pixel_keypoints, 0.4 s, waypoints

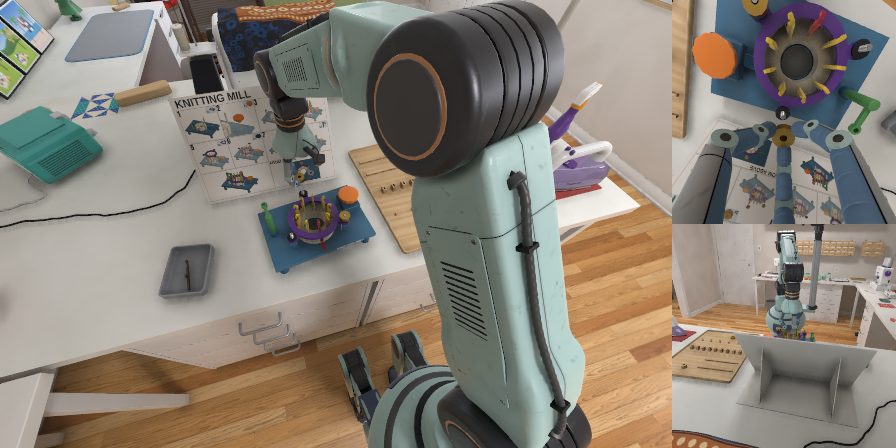R -92 -121 650, 0 56 83, -98 16 -11, 22, tips 0 -18 146, 15 9 147, -17 10 146. Camera 642, 0 -55 -83

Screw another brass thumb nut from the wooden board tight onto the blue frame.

R458381529469435523460438526t500507497i490494495m509495496
